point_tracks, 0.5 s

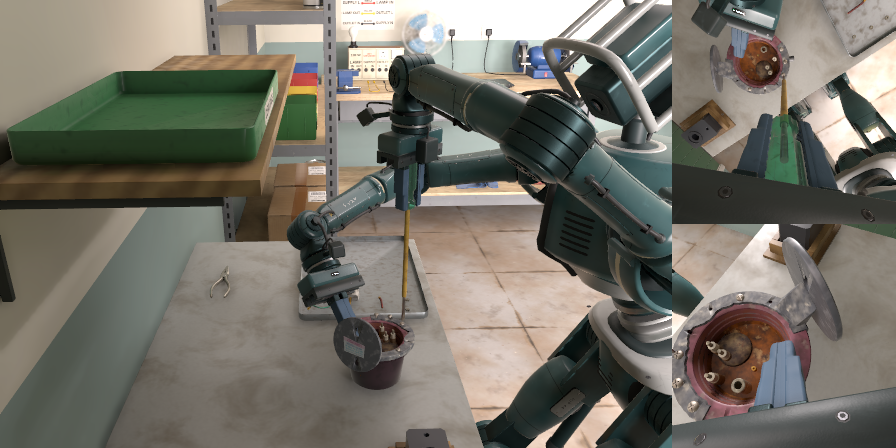R 30 193 1082, 40 87 -28, -77 16 -61, 0. L 122 -40 1029, 1 92 40, 73 -28 62, 23. Base. Camera 703, -1 -92 -39
0: (324.7, 271.8, 1.116)
1: (356.1, 330.7, 1.088)
2: (347.5, 333.7, 1.076)
10: (410.0, 129.6, 0.982)
11: (415.5, 196.0, 1.043)
12: (398.7, 202.5, 1.016)
base: (0.000, 0.000, 0.000)

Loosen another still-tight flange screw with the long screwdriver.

0: (324.5, 274.0, 1.118)
1: (355.6, 333.0, 1.092)
2: (347.1, 336.1, 1.080)
10: (408.4, 130.4, 0.980)
11: (412.1, 200.6, 1.025)
12: (400.2, 199.5, 1.031)
